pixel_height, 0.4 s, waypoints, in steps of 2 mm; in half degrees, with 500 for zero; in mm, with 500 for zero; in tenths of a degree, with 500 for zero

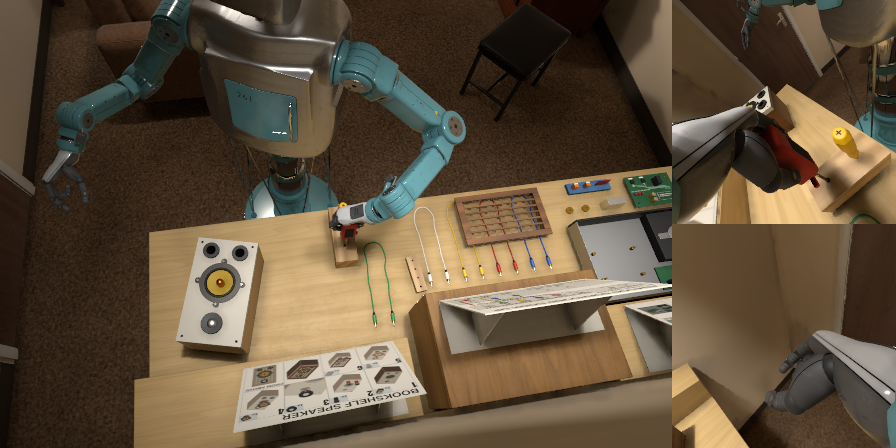R -643 1110 508, 36 64 -68, -88 0 -48, 20, tips 15 22 124, 16 71 125, 6 43 74. L 81 1197 495, -1 100 4, 100 1 7, 36, tips 11 -21 124, 24 -72 126, 6 -71 125. Base. Camera 2238, 4 92 38, 100 -4 0

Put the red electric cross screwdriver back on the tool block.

R074202564500500500501t500500500i500500500m500500500 L347225515500500500485t504468490i498517496m500516494 B500500500
